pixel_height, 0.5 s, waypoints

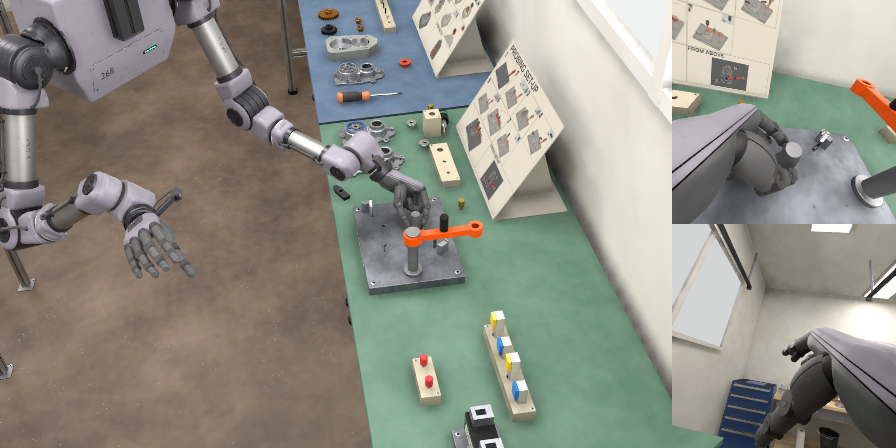R -341 948 985, 60 44 -67, -7 -80 -59, 96, tips 15 -12 123, 26 105 124, 5 106 125, -16 106 122, -40 102 103. L 106 1277 1442, 11 68 -73, -94 -17 -31, 12, tips 14 -27 124, 22 -63 126, 5 -45 63, -12 -43 55, -28 -40 51. Base. Camera 1333, -5 66 75, 100 7 0

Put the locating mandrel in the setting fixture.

R179265384500500500500 L415221056500500500515t502511500i501491500m500500506r500503506l501503505 B500500500
